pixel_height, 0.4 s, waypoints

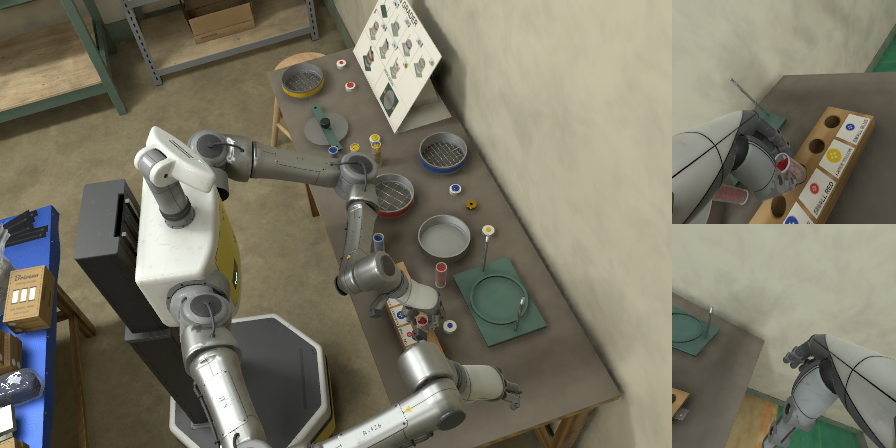R 146 1294 486, 0 100 0, 99 0 10, 104, tips 9 -10 133, 25 112 135, 7 113 135, -11 113 131. L 59 1519 764, -1 100 0, -99 -1 13, 20, tips 15 -31 134, 26 -67 136, 7 -67 135, -11 -47 60. Base. Camera 1597, -8 81 58, 99 10 0

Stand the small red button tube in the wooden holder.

R477396302500500500500 L422321078500500500504t500502500i500498500m500498500r500500500 B500500500
